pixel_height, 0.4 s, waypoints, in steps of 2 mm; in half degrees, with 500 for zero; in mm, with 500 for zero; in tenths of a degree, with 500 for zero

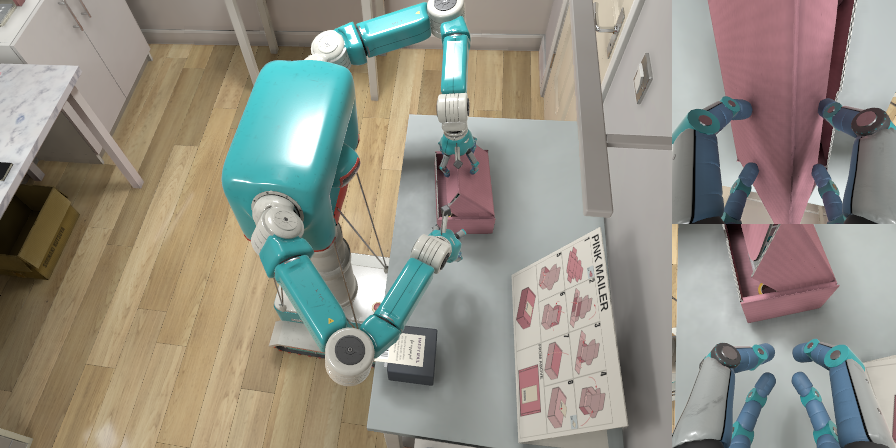R 137 1228 683, 30 77 56, 54 35 -77, 27, tips 0 -21 123, 20 0 123, 0 20 123, -20 0 123. L 184 1208 915, 13 99 -1, -75 9 -66, 78, tips 0 47 123, 45 0 123, 0 -45 123, -48 0 123. Base. Camera 2160, -11 85 52, 99 12 0

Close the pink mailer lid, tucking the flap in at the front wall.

R454248470531513503500t500500500i500500500m500500500r500500500 L452169460498500466485t500497500i497501500m500503500r503502500 B500500500
